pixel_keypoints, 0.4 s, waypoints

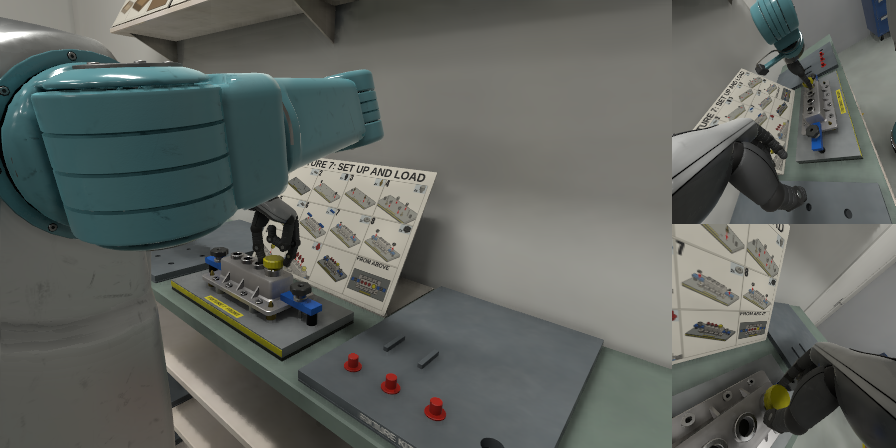R -108 61 702, -3 96 26, 93 13 -34, 23, tips 14 19 124, 15 68 125, 7 45 63. L -343 -56 874, -3 97 25, -99 -6 12, 30, tips 15 -16 124, 15 -78 125, 7 -44 74. Base. Camera 355, 4 -97 -25

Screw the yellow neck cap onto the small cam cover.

R440451501427547496454551504t501494500i500509500m500499503 L345381501340461500358462501t500500500i499500500m500501499 B500500500
